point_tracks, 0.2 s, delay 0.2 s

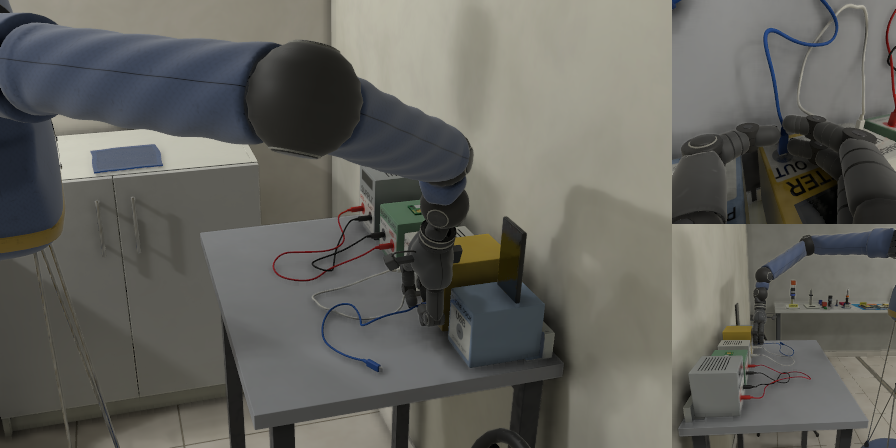R 152 149 1465, -7 68 73, -20 -72 66, 5, tips 0 -16 159, 15 8 161, -15 15 160. Camera 778, 0 -91 -41
0: (429.6, 262.4, 1.378)
1: (421.3, 311.0, 1.457)
2: (417.6, 300.1, 1.474)
3: (0.000, -0.016, 0.159)
4: (0.015, 0.008, 0.161)
5: (-0.015, 0.015, 0.160)

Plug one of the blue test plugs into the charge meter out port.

0: (432.3, 262.0, 1.378)
1: (423.5, 309.5, 1.459)
2: (420.5, 300.8, 1.472)
3: (0.000, -0.013, 0.157)
4: (0.015, 0.005, 0.159)
5: (-0.015, 0.012, 0.159)
